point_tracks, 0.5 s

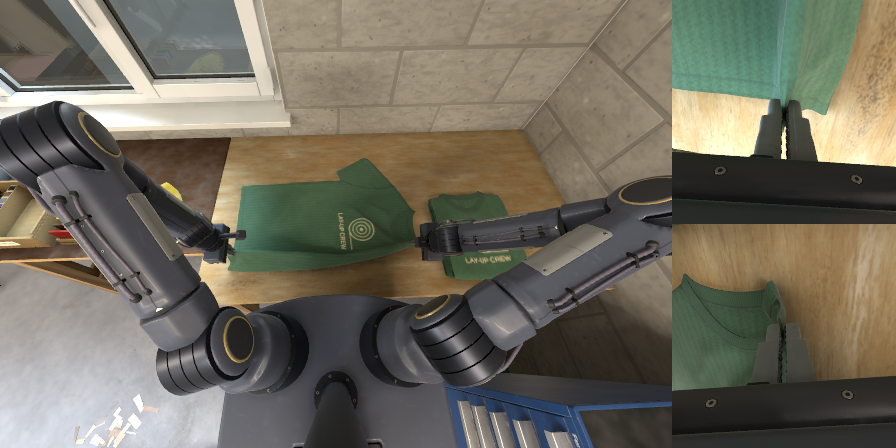R 282 65 825, -2 12 99, 3 99 -12, 4. L -350 92 809, 0 35 93, 4 93 -35, 4. Base. Head -2 61. Camera 1585, 0 -48 -87
0: (433.5, 240.5, 0.706)
1: (418.4, 238.7, 0.826)
2: (418.9, 245.7, 0.823)
10: (212.5, 240.3, 0.697)
11: (228.9, 254.2, 0.805)
12: (229.7, 247.3, 0.813)
base: (0.000, 0.000, 0.000)
head: (-0.042, 1.064)

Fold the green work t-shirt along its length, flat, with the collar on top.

0: (435.2, 212.1, 0.687)
1: (419.7, 216.1, 0.807)
2: (420.4, 223.5, 0.803)
10: (207.3, 215.9, 0.675)
11: (225.3, 231.1, 0.787)
12: (225.9, 225.1, 0.793)
base: (0.000, 0.000, 0.001)
head: (-0.044, 1.063)
